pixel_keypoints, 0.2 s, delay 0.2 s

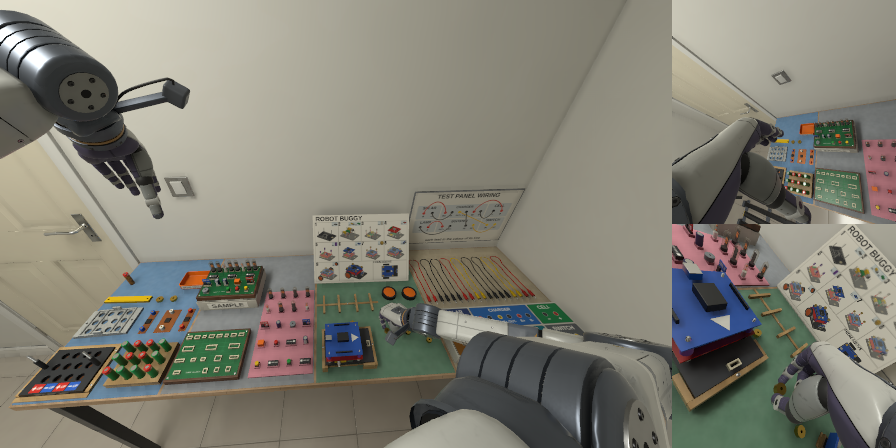R 174 359 760, 0 81 58, -47 -51 72, 5, tips 15 33 124, 16 62 125, 6 44 67, -10 41 60, -21 41 54. L -335 -47 413, 0 82 57, 61 46 -65, 96, tips 15 12 123, 21 -106 124, 4 -106 125, -13 -107 122, -28 -104 102. Base. Camera 787, 0 -82 -57

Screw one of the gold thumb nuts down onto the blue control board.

R539636409536672424533666412t501505499i500496499m500500500r500500500l501499501 L283358502 B500500500
